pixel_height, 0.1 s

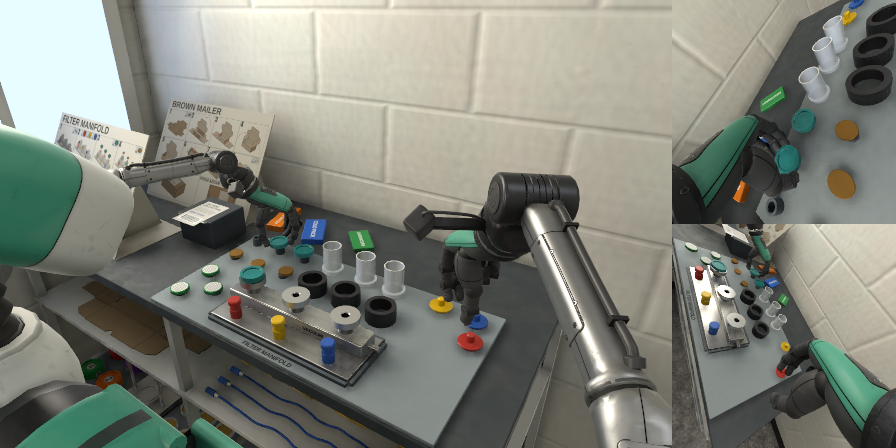R 155 378 507, 1 100 0, -9 0 100, 34, tips 15 22 124, 24 71 126, 6 72 125, -10 40 66, -22 39 60. L -143 520 951, 0 100 0, -96 0 -27, 39, tips 15 -18 124, 21 -72 125, 3 -72 126, -12 -67 122, -27 -69 109. Base. Camera 564, -1 45 89, 100 2 0

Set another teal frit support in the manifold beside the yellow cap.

R459302186500500500499t500500500i500500500m500500500r500500500l500500500 L278234055500500500485t500492499i499505499m500504499r500501500l500501500 B500500500
